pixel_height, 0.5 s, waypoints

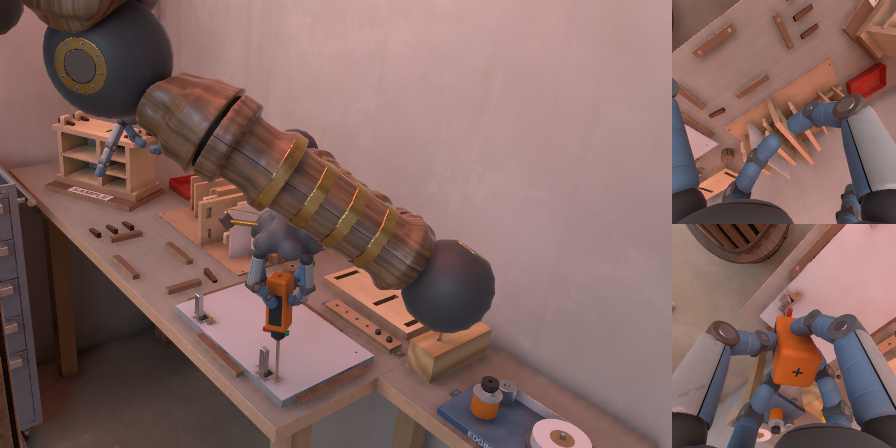R -39 615 1011, -1 100 2, 75 0 67, 29, tips 0 -22 175, 33 -10 178, 22 27 176, -14 15 173. L -420 530 1525, 8 95 30, -84 -10 54, 18, tips 0 19 163, 146 0 158, 0 -19 163, -145 0 159. Base. Camera 822, 4 41 91, 99 -10 0

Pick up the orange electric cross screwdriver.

R281301199499502498483t501536473i439510450m478443451r543485458 L148148292499500499501t500500500i500500500m500500500r498500499 B500500500
